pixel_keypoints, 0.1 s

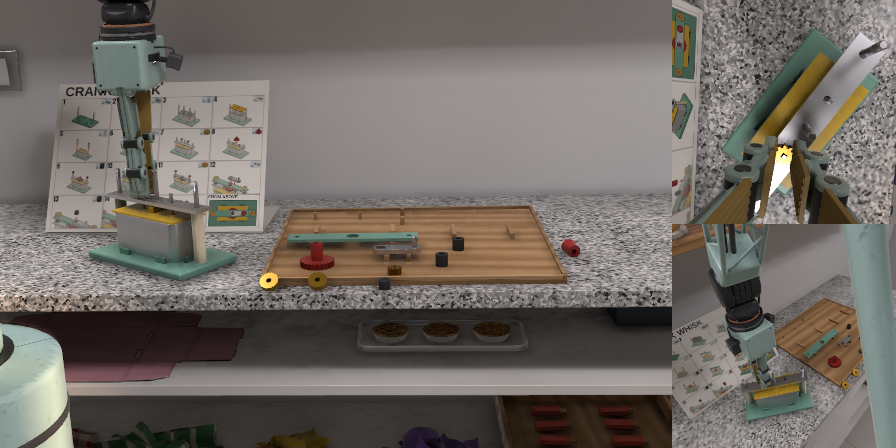R -329 -71 1617, 4 96 27, -16 27 -95, 16. Base. Camera 492, -3 -96 -27

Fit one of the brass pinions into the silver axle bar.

R300332500312431506301442494 B500500500
